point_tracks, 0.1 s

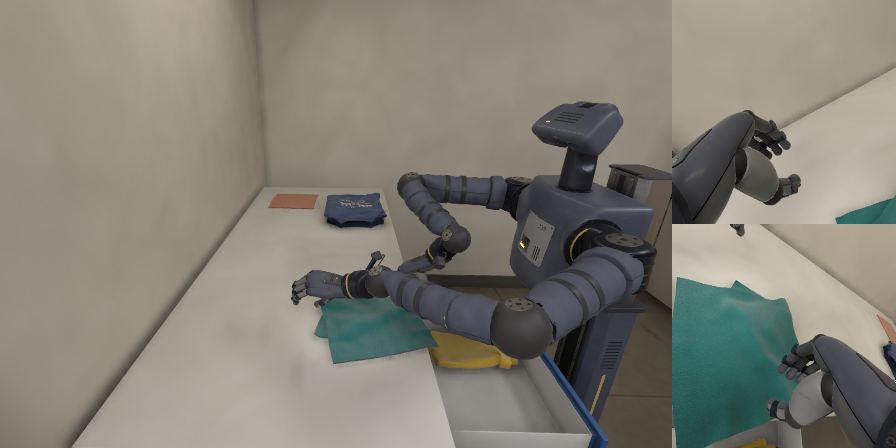R 209 206 1071, 0 93 38, -89 -17 41, 34, tips 15 22 124, 21 72 125, 4 71 125, -13 72 122, -27 74 109. L -69 192 971, -44 64 63, 85 52 7, 34, tips 15 -22 124, 21 -72 125, 4 -71 125, -13 -72 122, -27 -74 109. Base. Camera 1487, 0 -93 -38
0: (411.5, 257.8, 1.026)
1: (417.5, 297.6, 1.059)
2: (399.0, 292.9, 1.082)
3: (0.015, 0.022, 0.124)
4: (0.021, 0.072, 0.125)
5: (0.004, 0.071, 0.125)
6: (-0.013, 0.072, 0.122)
7: (-0.027, 0.074, 0.109)
10: (328.1, 271.3, 0.895)
11: (317.5, 302.4, 0.973)
12: (299.4, 291.8, 0.969)
13: (0.015, -0.022, 0.124)
14: (0.021, -0.072, 0.125)
15: (0.004, -0.071, 0.125)
16: (-0.013, -0.072, 0.122)
17: (-0.027, -0.074, 0.109)
base: (0.000, 0.000, 0.000)

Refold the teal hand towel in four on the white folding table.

0: (411.6, 257.8, 1.026)
1: (417.4, 297.6, 1.060)
2: (399.1, 292.9, 1.082)
6: (-0.012, 0.072, 0.122)
10: (331.1, 279.0, 0.896)
11: (325.6, 313.8, 0.966)
12: (305.9, 307.3, 0.960)
